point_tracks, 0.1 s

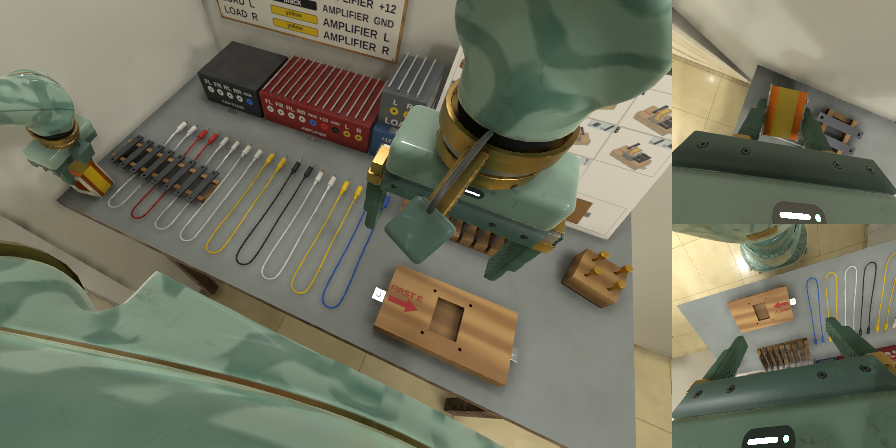R 92 15 297, -1 51 86, -89 -39 22, 110. L -546 -116 658, -40 36 84, 27 -83 49, 46. Base. Head 25 60. Camera 575, 0 -51 -86
0: (485.6, 148.9, 0.194)
1: (500.5, 267.1, 0.283)
2: (369.0, 212.3, 0.311)
10: (57.0, 133.9, 0.558)
11: (86.8, 156.6, 0.674)
12: (65.7, 180.0, 0.642)
base: (0.000, 0.000, 0.000)
head: (0.442, 1.039)

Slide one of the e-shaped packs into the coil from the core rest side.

0: (523.0, 159.0, 0.215)
1: (512.8, 270.2, 0.307)
2: (396.8, 204.9, 0.333)
10: (59.5, 126.3, 0.539)
11: (88.2, 152.5, 0.654)
12: (69.7, 173.0, 0.626)
head: (0.444, 1.037)
